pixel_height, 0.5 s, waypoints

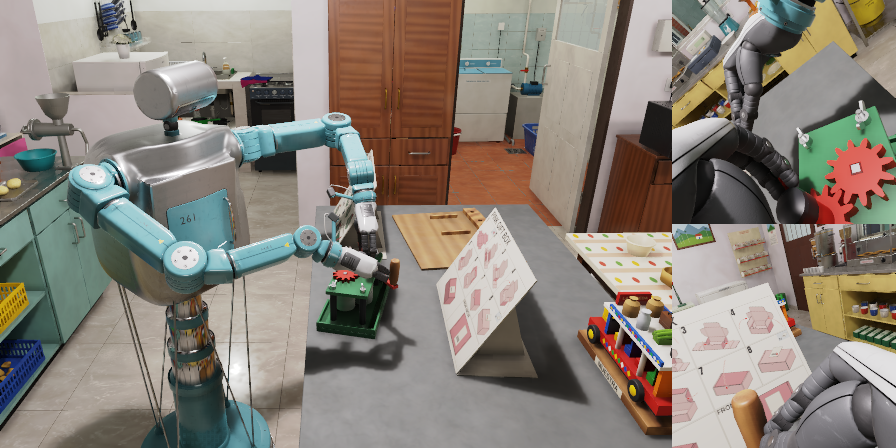R 119 659 1177, 63 57 53, 64 0 -77, 0, tips 14 38 125, 18 50 125, 6 44 72. L 75 672 1306, 0 100 1, -24 -1 97, 36, tips 15 -21 125, 24 -72 125, 7 -72 125. Base. Camera 854, 0 41 91, 100 1 0

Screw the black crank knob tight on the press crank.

R384271195t500504499i500501500m500500500 L364252182500395500487t501491499i499504500m500505500
